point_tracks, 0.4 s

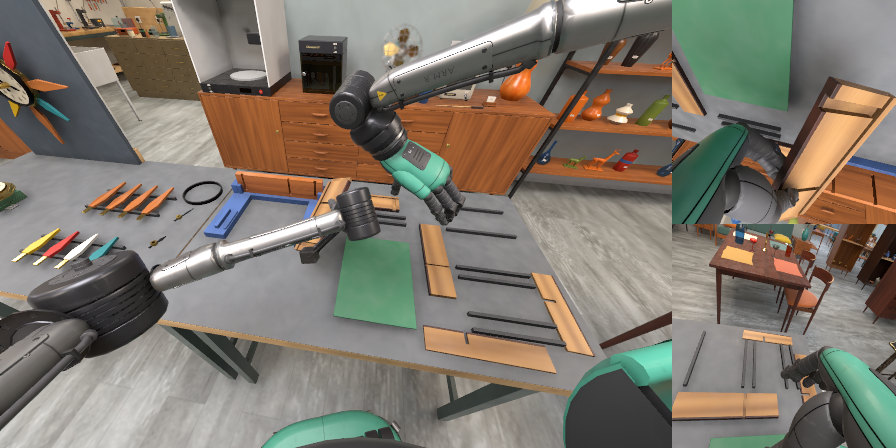R 163 -49 438, 22 49 85, 84 35 -42, 88, tips 15 -6 125, 21 95 127, 4 99 126, -13 100 122, -28 99 105. L -3 -43 551, -41 -49 77, -53 -55 -64, 4, tips 15 -36 124, 23 -55 126, 6 -55 124, -10 -43 56, -20 -37 57. Base. Head -10 40. Camera 507, 1 -71 -70
0: (428.4, 149.5, 0.336)
1: (393.9, 189.1, 0.460)
2: (450.6, 206.3, 0.415)
3: (0.015, -0.006, 0.125)
4: (0.021, 0.095, 0.127)
5: (0.004, 0.099, 0.126)
6: (-0.013, 0.100, 0.122)
7: (-0.028, 0.099, 0.105)
10: (358.2, 231.2, 0.459)
11: (331.0, 201.9, 0.544)
12: (336.3, 208.0, 0.559)
13: (0.015, -0.036, 0.124)
14: (0.023, -0.055, 0.126)
15: (0.006, -0.055, 0.124)
16: (-0.010, -0.043, 0.056)
17: (-0.020, -0.037, 0.057)
base: (0.000, 0.000, 0.000)
head: (-0.178, 0.699)

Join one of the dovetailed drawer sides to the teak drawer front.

0: (427.4, 149.6, 0.336)
1: (393.3, 189.2, 0.460)
2: (450.1, 206.3, 0.415)
3: (0.015, -0.007, 0.124)
4: (0.021, 0.099, 0.126)
10: (344.1, 206.4, 0.461)
11: (322.6, 192.4, 0.563)
12: (328.6, 197.1, 0.573)
13: (0.018, -0.068, 0.109)
14: (0.019, -0.036, 0.117)
15: (0.005, -0.039, 0.115)
16: (-0.011, -0.043, 0.056)
17: (-0.019, -0.037, 0.057)
